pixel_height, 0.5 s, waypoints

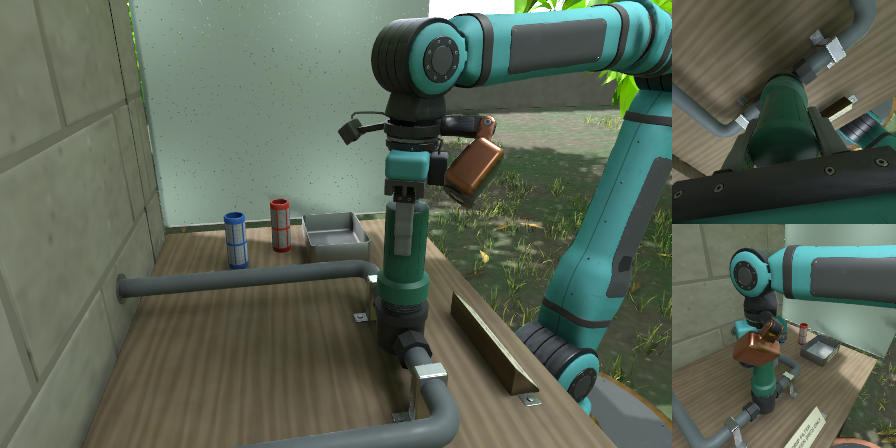R 94 247 551, 0 100 0, 26 0 96, 56. Camera 452, 0 38 92, 100 0 0

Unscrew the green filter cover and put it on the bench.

R404151320500539500490
